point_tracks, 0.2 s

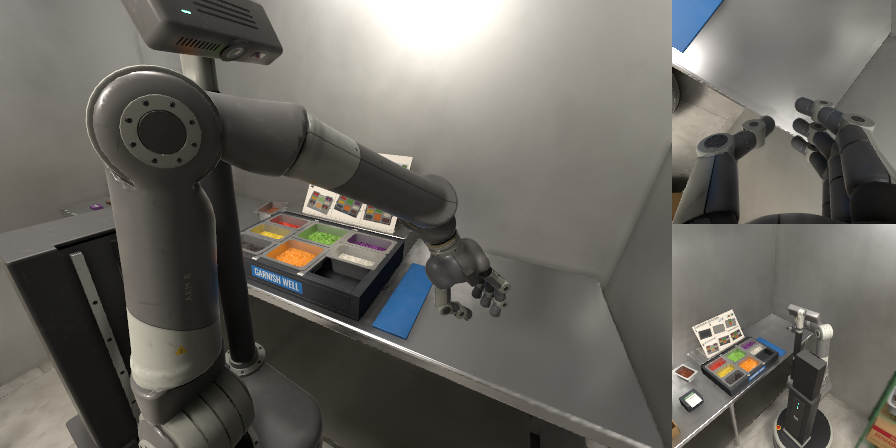R 293 171 632, 51 74 43, 84 -54 -6, 23, tips 0 -24 176, 30 22 178, 0 22 178, -30 22 178. Base. Camera 572, 1 -92 -40
0: (454.5, 265.3, 0.580)
1: (464.8, 309.3, 0.634)
2: (482.5, 298.5, 0.631)
3: (0.000, -0.024, 0.176)
4: (0.030, 0.022, 0.178)
5: (0.000, 0.022, 0.178)
6: (-0.030, 0.022, 0.178)
base: (0.000, 0.000, 0.000)

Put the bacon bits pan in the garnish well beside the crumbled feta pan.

0: (454.2, 265.1, 0.581)
1: (464.5, 309.2, 0.634)
2: (482.3, 298.4, 0.631)
3: (0.000, -0.025, 0.176)
4: (0.030, 0.022, 0.179)
6: (-0.030, 0.022, 0.179)
base: (-0.044, 0.000, -0.001)
